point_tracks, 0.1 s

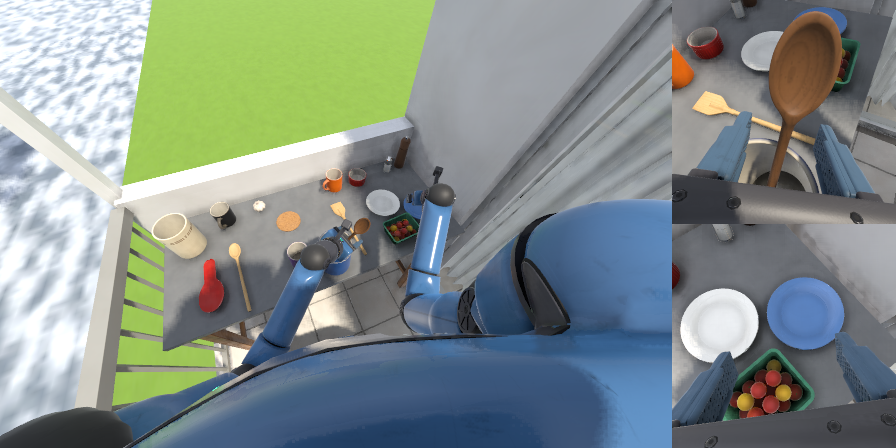R 327 -92 852, 15 -7 99, 99 4 -15, 94. L 53 41 770, 48 -21 85, 65 73 -18, 61. Base. Camera 850, 0 -55 -84
0: (429.2, 197.3, 0.734)
1: (405.4, 198.3, 0.860)
2: (436.7, 199.1, 0.843)
10: (333.6, 245.3, 0.668)
11: (358.4, 243.7, 0.762)
12: (342.8, 226.3, 0.777)
base: (0.000, 0.000, 0.000)

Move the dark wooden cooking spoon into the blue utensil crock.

0: (429.1, 197.3, 0.733)
1: (405.3, 198.3, 0.860)
2: (436.7, 199.1, 0.843)
10: (330.0, 247.3, 0.648)
11: (357.9, 247.6, 0.741)
12: (338.1, 225.4, 0.759)
